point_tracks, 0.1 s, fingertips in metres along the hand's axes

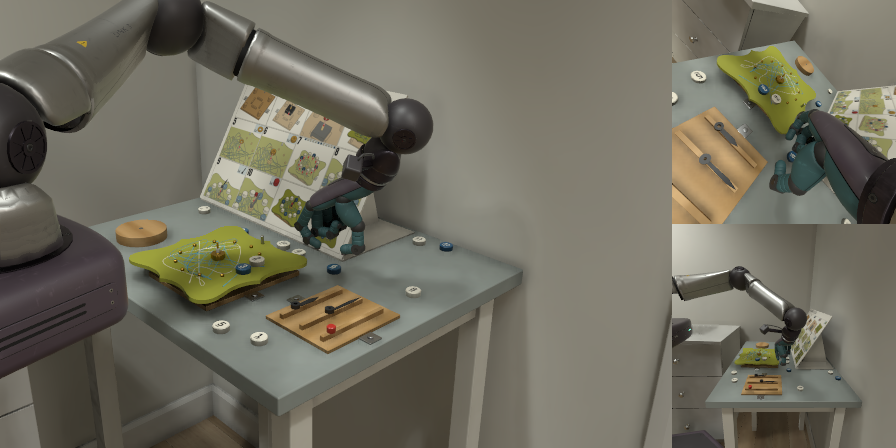R -7 45 1101, 1 94 34, -86 -17 48, 21, tips 17 22 106, 17 72 107, 6 44 74, -10 41 66, -22 39 60. Base. Camera 507, 2 -93 -37
0: (329.2, 177.5, 1.060)
1: (341.9, 254.9, 1.091)
2: (319.1, 250.0, 1.111)
3 thumb: (0.017, 0.022, 0.106)
4 index: (0.017, 0.072, 0.107)
5 middle: (0.006, 0.044, 0.074)
6 ring: (-0.010, 0.041, 0.066)
7 little: (-0.022, 0.039, 0.060)
base: (0.000, 0.000, 0.000)

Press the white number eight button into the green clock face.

0: (373.4, 180.7, 1.051)
1: (383.0, 259.3, 1.081)
2: (361.9, 252.6, 1.106)
6 ring: (-0.010, 0.040, 0.065)
